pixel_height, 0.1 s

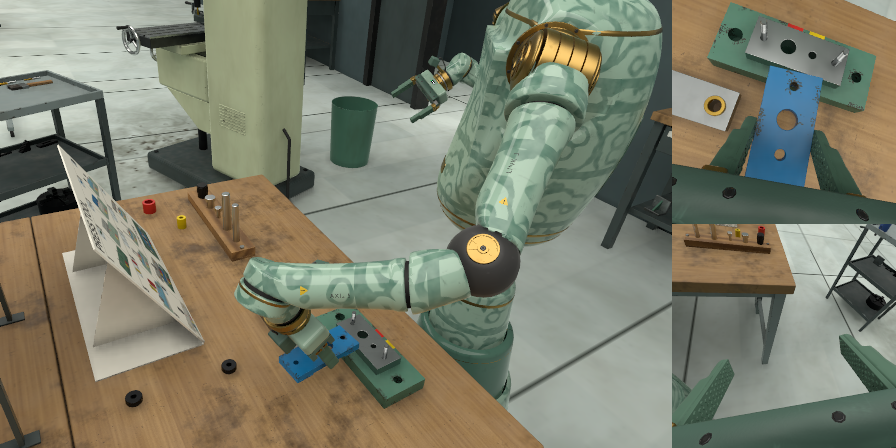R 251 461 1485, -80 57 -19, -45 -37 81, 110. L 21 616 597, 39 87 31, 63 0 -78, 56. Base. Camera 699, 4 52 85, 100 -8 0

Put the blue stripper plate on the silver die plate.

R404105238500500500500 L320345087500476500491 B500500500
